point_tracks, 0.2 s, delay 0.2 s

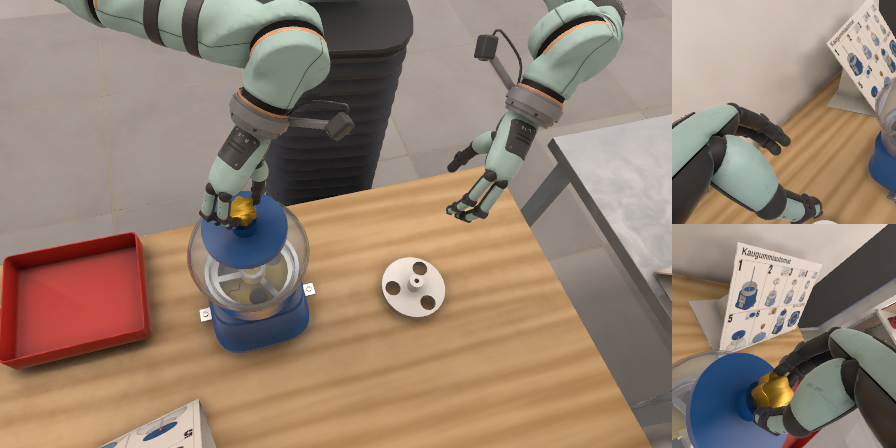R -115 -19 577, -8 49 87, -66 63 -42, 30, tips 13 18 105, 18 60 105, 3 60 105. L 153 -47 600, -50 40 77, 9 -86 50, 55, tips 13 -6 105, 18 -73 105, 3 -73 105. Camera 825, 8 -50 -86
0: (229.4, 145.3, 0.473)
1: (255.8, 195.4, 0.587)
2: (225.6, 220.4, 0.566)
3: (0.013, 0.018, 0.105)
4: (0.018, 0.060, 0.105)
5: (0.003, 0.060, 0.105)
10: (531.8, 135.2, 0.507)
11: (453.8, 162.9, 0.619)
12: (456.1, 210.9, 0.581)
13: (0.013, -0.006, 0.105)
14: (0.018, -0.073, 0.105)
15: (0.003, -0.073, 0.105)

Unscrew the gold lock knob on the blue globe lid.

0: (229.1, 145.7, 0.473)
1: (242.3, 196.0, 0.585)
2: (238.1, 219.6, 0.568)
3: (0.014, 0.039, 0.099)
4: (0.017, 0.047, 0.102)
5: (0.003, 0.052, 0.103)
10: (532.0, 135.1, 0.507)
11: (453.9, 162.8, 0.619)
12: (456.3, 210.9, 0.581)
14: (0.018, -0.072, 0.105)
15: (0.003, -0.074, 0.105)
